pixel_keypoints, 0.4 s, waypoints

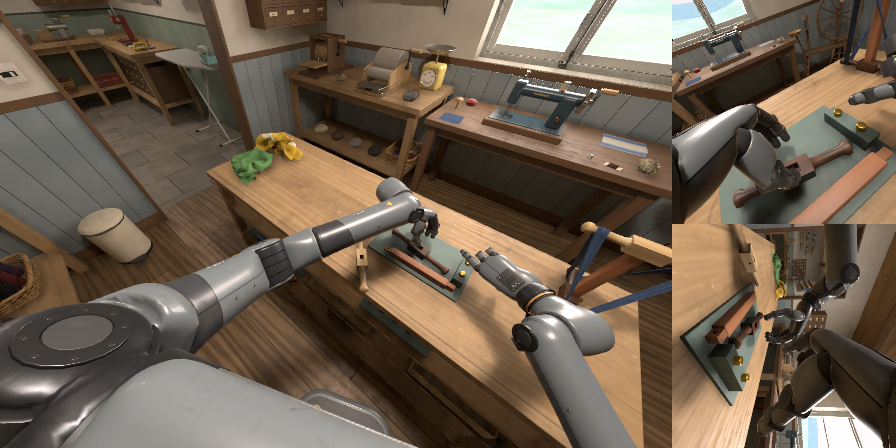R 396 105 590, 39 -13 91, -74 -63 22, 70, tips 17 -13 122, 29 104 124, 6 43 76, -13 40 68. L 279 44 708, 20 83 51, -79 45 -41, 44, tips 17 -16 123, 26 -77 125, 6 -77 124, -15 -77 121. Camera 630, 0 -67 -74

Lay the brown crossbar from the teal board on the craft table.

R661582500664577499632540502t500500500i501501500m500500499r500500498 L586473505580528507591515502t499500500i500500500m500500500r500500500
